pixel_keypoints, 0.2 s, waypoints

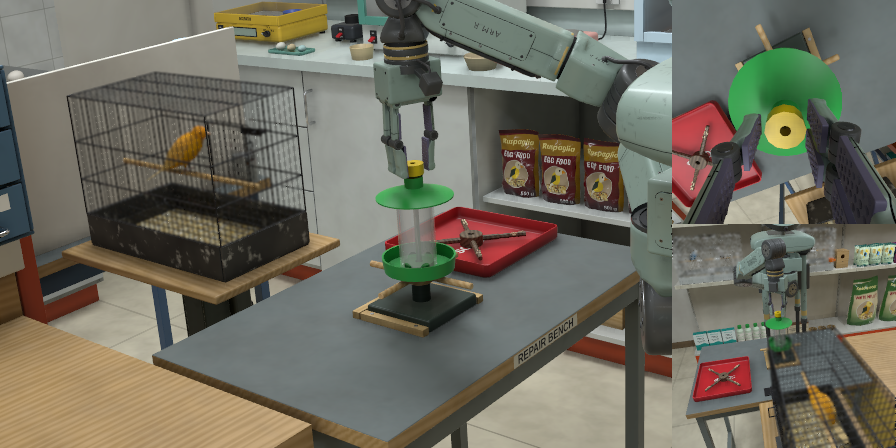R 112 -93 1635, 9 94 33, -92 20 -35, 37. Base. Camera 701, -9 -94 -33

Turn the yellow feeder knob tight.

R570283500582397505569410495 B500500500
